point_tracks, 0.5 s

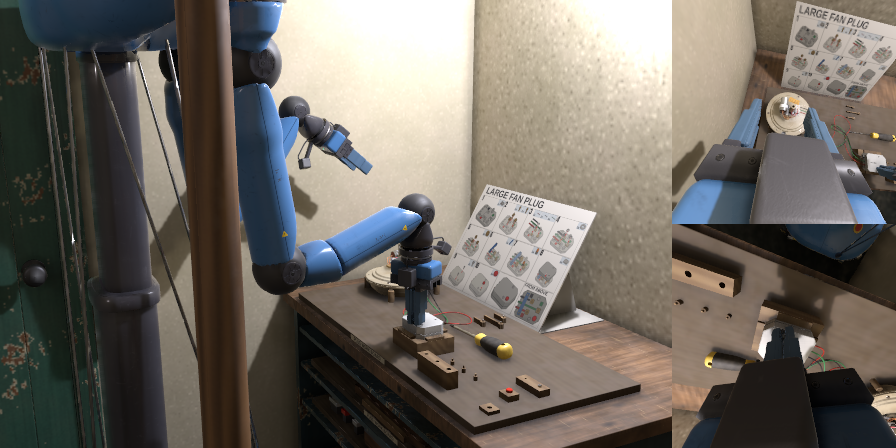R 166 193 1569, 3 97 23, -80 -12 58, 6. L 59 -147 1907, 71 54 45, 42 20 -89, 62. Base. Camera 638, -2 -97 -23
0: (415.1, 260.6, 1.542)
1: (420.7, 317.6, 1.562)
2: (409.8, 315.2, 1.577)
10: (324.3, 136.3, 1.852)
11: (365.9, 166.8, 1.870)
12: (351.4, 162.5, 1.943)
base: (0.000, 0.000, 0.000)

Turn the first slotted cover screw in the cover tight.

0: (415.1, 260.8, 1.542)
1: (423.8, 318.5, 1.557)
2: (406.6, 314.8, 1.581)
10: (324.2, 136.3, 1.852)
11: (365.8, 166.8, 1.870)
12: (351.3, 162.4, 1.943)
